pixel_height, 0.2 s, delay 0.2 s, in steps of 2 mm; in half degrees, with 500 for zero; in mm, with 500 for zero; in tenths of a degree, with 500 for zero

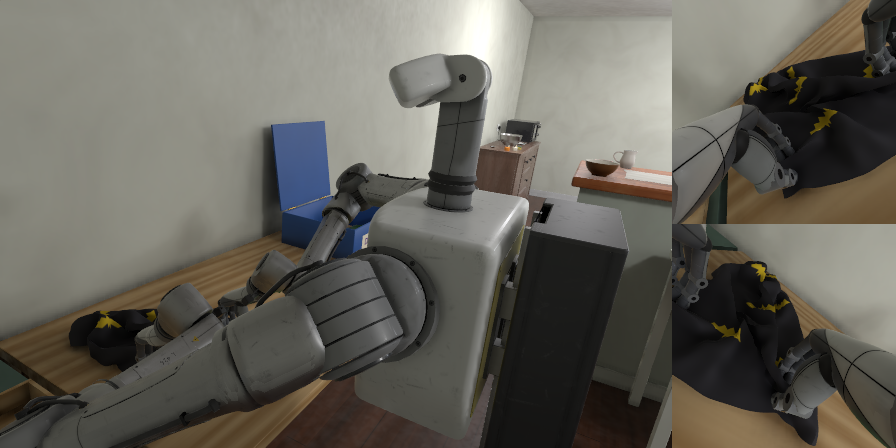R -215 628 992, -2 100 1, -86 -2 52, 20, tips 15 28 134, 25 63 136, 6 64 135, -11 62 132. L -331 629 827, -1 100 1, 79 1 -61, 18, tips 15 -26 135, 25 -61 135, 6 -61 135, -11 -54 131. Base. Camera 1426, 2 31 95, 100 -7 0

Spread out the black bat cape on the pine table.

R232333398500500500483t502509500i500490499m500492500r500491500 L162372397500500500482t502488500i500508500m500508500r500503501 B500500500
